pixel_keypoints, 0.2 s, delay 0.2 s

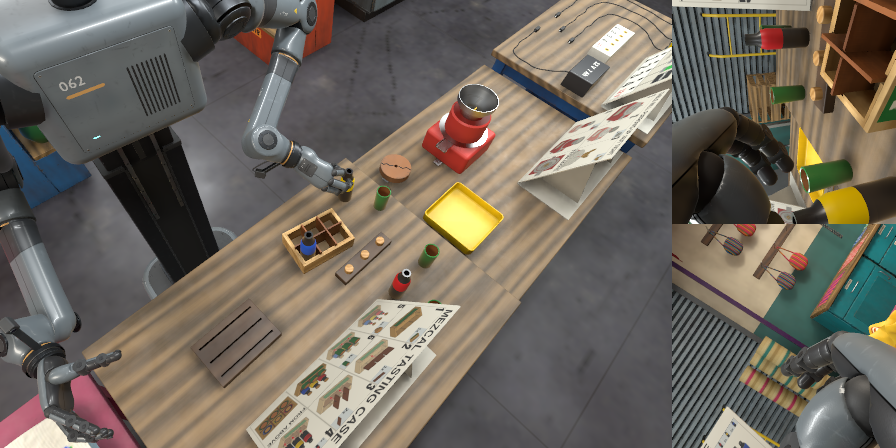R -388 283 684, 100 -6 -3, 3 86 -51, 96, tips 17 -13 122, 29 106 123, 6 107 125, -18 107 121. L 0 -123 1058, 55 -10 83, -65 -67 35, 52, tips 17 -13 123, 27 -81 125, 6 -81 125, -13 -41 66. Camera 979, 8 -51 -86

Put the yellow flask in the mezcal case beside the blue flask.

R201754500278697500260807500t500500500i500500500m500500500r500500500 L472426497491416498508438499t500500500i500500500m500500500r500500500
